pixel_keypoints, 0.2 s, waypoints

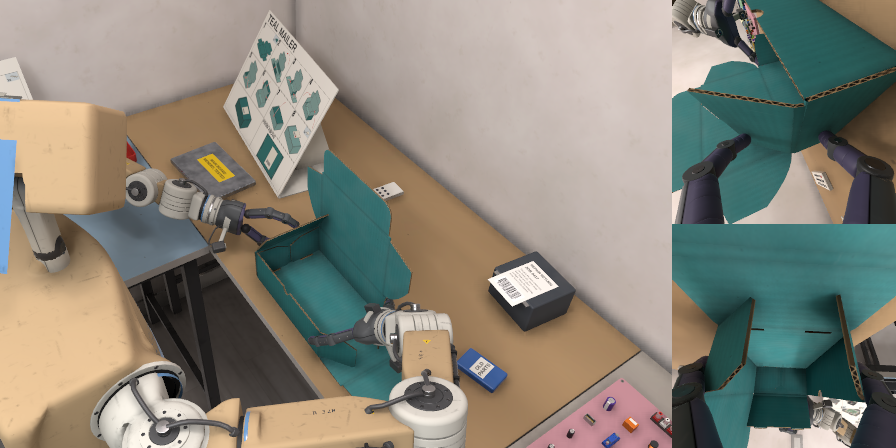R 25 184 1230, -43 6 90, -83 37 -42, 126, tips 0 -84 139, 0 81 140. L -98 22 1332, 95 31 5, -21 49 85, 78, tips 0 48 146, 0 -46 146. Base. Camera 1019, 3 -73 -68

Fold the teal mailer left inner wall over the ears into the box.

R542648502540617502478666501t500520508i500470509 L402485495451529486457517516t500477498i500533494 B500500500
